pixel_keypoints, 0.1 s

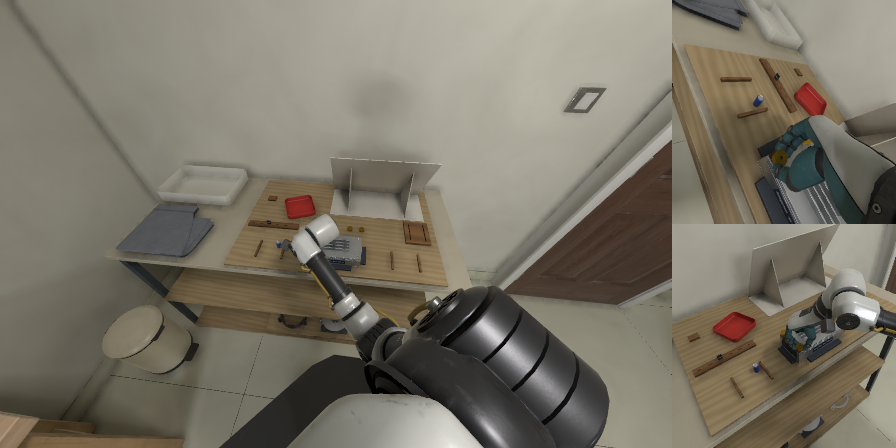R -96 91 801, 0 70 72, -45 -64 62, 15, tips 15 32 124, 24 63 125, 6 61 125, -10 41 57, -21 40 52. Base. Head -39 45. Camera 719, 0 -70 -72

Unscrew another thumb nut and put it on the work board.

R469501499474538508471534491t501519493i498487496m500492496r500500500l500501500 B500500500
